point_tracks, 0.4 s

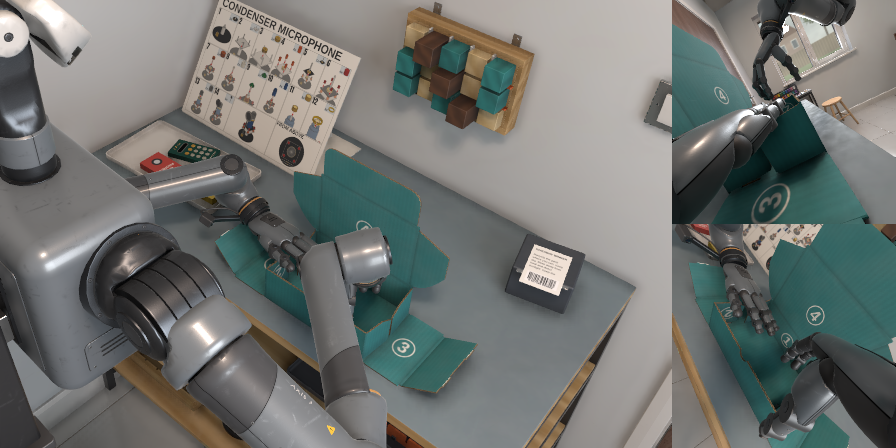R 28 135 1269, -9 79 60, 20 -58 79, 84, tips 17 -3 123, 28 97 125, 6 97 125, -17 97 121. L -92 108 1440, 23 94 24, -77 3 63, 28, tips 59 -103 74, 33 -142 97, 6 -153 101, -22 -144 98. Camera 1059, 7 -74 -67
0: (359.1, 247.7, 1.197)
1: (345.7, 322.7, 1.228)
2: (356.6, 282.5, 1.311)
3: (0.017, -0.003, 0.123)
4: (0.028, 0.097, 0.125)
5: (0.006, 0.097, 0.125)
6: (-0.017, 0.097, 0.121)
10: (272.0, 220.5, 1.412)
11: (278.5, 278.6, 1.455)
12: (296.8, 279.0, 1.425)
13: (0.059, -0.103, 0.074)
14: (0.033, -0.142, 0.097)
15: (0.006, -0.153, 0.101)
16: (-0.022, -0.144, 0.098)

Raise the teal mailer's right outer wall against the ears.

0: (417.5, 269.4, 1.163)
1: (419.6, 345.7, 1.199)
2: (398.5, 301.5, 1.276)
3: (0.016, -0.004, 0.124)
4: (0.028, 0.098, 0.125)
5: (0.006, 0.098, 0.125)
6: (-0.018, 0.097, 0.121)
10: (272.8, 226.3, 1.425)
11: (277.3, 284.6, 1.466)
12: (295.6, 285.1, 1.437)
13: (0.057, -0.103, 0.075)
15: (0.006, -0.152, 0.102)
16: (-0.022, -0.143, 0.098)
